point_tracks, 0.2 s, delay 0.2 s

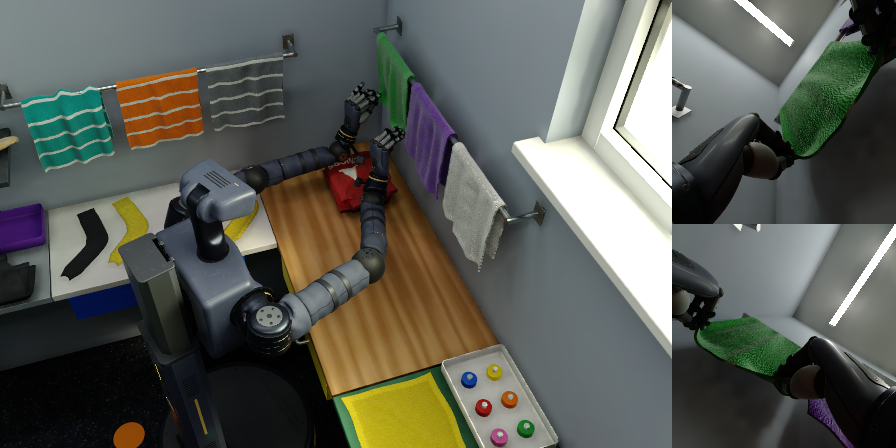R 183 -275 2023, 70 -70 13, -53 -64 -56, 0, tips 15 43 125, 22 52 126, 4 50 125, -12 47 121, -28 49 109. L 130 -407 2154, 76 -65 4, 35 46 81, 0, tips 16 -40 124, 22 -51 126, 5 -47 125, -12 -46 122, -28 -88 110. Base. Camera 2397, -1 -69 -73
0: (368.4, 158.5, 2.007)
1: (397.8, 133.4, 2.029)
2: (394.7, 128.7, 2.017)
3: (0.015, 0.043, 0.125)
4: (0.022, 0.052, 0.126)
5: (0.004, 0.050, 0.125)
6: (-0.012, 0.047, 0.121)
7: (-0.028, 0.049, 0.109)
10: (347.3, 119.8, 2.148)
11: (376.7, 97.4, 2.162)
12: (374.8, 93.6, 2.145)
13: (0.016, -0.040, 0.124)
14: (0.022, -0.051, 0.126)
15: (0.005, -0.047, 0.125)
16: (-0.012, -0.046, 0.122)
17: (-0.028, -0.088, 0.110)
base: (0.000, 0.000, 0.000)

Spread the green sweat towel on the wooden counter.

0: (358.7, 155.4, 1.982)
1: (388.6, 131.2, 2.010)
2: (385.8, 126.3, 1.998)
3: (0.021, 0.083, 0.100)
4: (0.019, 0.026, 0.113)
5: (0.005, 0.039, 0.119)
10: (336.6, 115.7, 2.124)
11: (366.8, 94.7, 2.144)
12: (365.1, 90.5, 2.128)
13: (0.021, -0.079, 0.101)
14: (0.018, -0.027, 0.114)
15: (0.005, -0.036, 0.119)
16: (-0.012, -0.047, 0.122)
17: (-0.028, -0.089, 0.110)
